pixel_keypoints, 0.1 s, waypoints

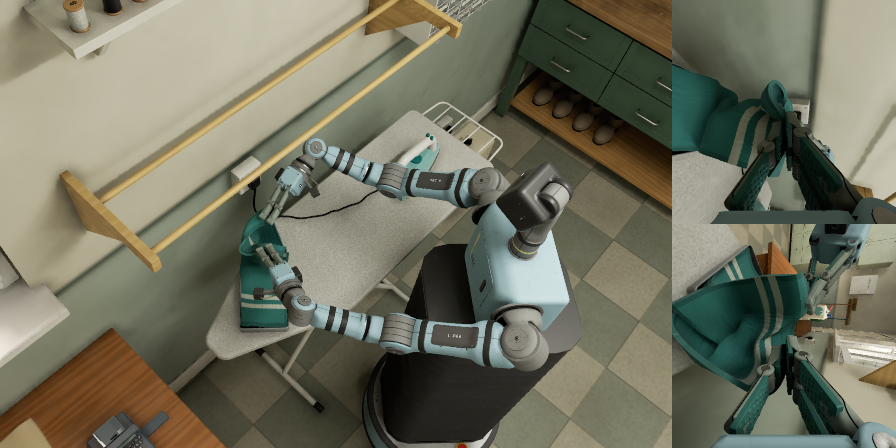R -185 -19 1779, -54 83 -10, -16 -22 -96, 4. L -187 76 1716, -45 -58 68, -8 -73 -68, 3. Camera 2571, 7 -54 -84

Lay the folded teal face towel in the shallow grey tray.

R452453481431510484428506479 L446608496429562497429566494
